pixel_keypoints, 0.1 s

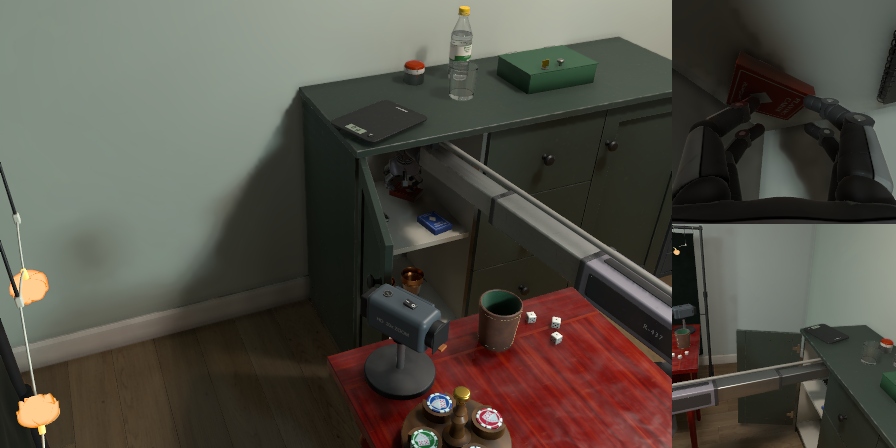R 215 -136 2271, 1 47 88, -100 0 1, 47, tips 18 -34 147, 18 29 146, -18 33 147, -18 -33 147. Camera 1638, -1 -83 -56

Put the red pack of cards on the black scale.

R564411494574442493551440495t501501500i500506502m500500500r500500500
